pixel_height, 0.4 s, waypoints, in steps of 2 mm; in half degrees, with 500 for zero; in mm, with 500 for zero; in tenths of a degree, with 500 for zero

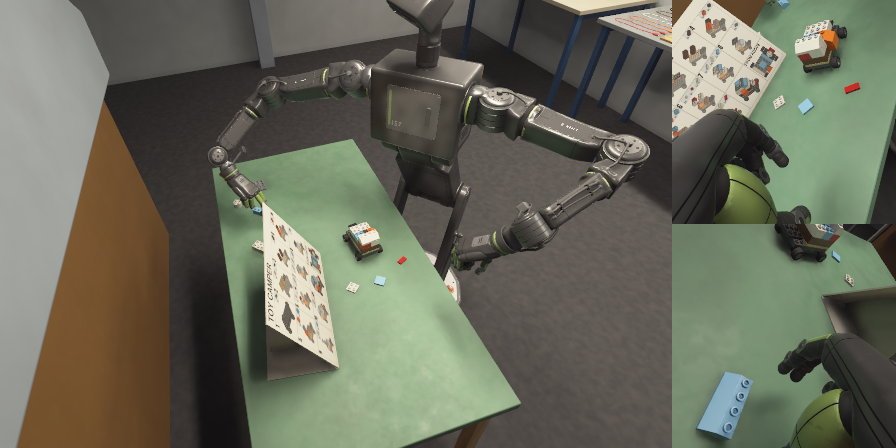R -352 969 1113, -1 100 -1, 86 0 -51, 74, tips 15 3 124, 23 91 125, 7 91 125, -10 40 66, -22 39 60. L 303 831 679, 0 100 1, 91 1 -42, 25, tips 16 -19 124, 15 -74 125, 6 -44 74, -10 -40 66, -22 -39 59. Base. Camera 1773, -3 69 72, 100 5 0

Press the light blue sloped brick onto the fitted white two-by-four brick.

R258204398500491500499t500500500m500500500r500500500l500499499 L466266471500500500499t500500500i500501500m500500500r500500500l500500500 B500500500
